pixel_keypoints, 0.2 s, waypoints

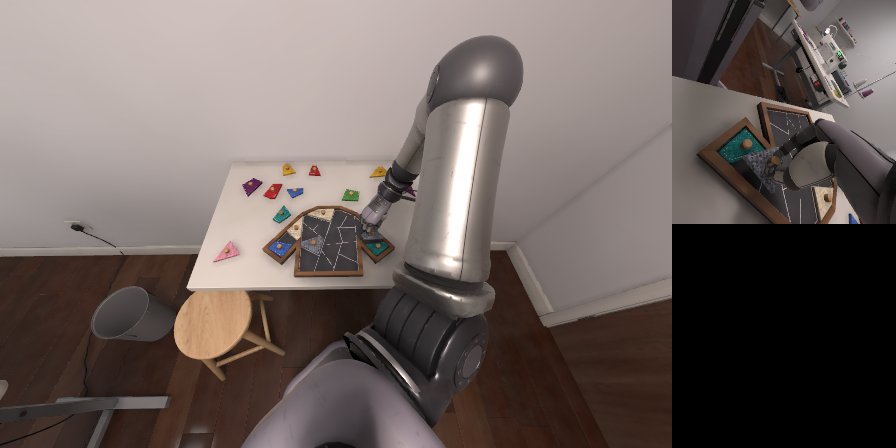R 103 21 647, 0 57 82, -78 51 -36, 4, tips 14 26 104, 14 48 106, 5 37 56, -8 36 49. Base. Head -40 55. Camera 602, 0 -57 -82

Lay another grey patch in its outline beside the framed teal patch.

R542474517536510512533514517t501506498i501493498m500500501r500500500 B500500500 E501500
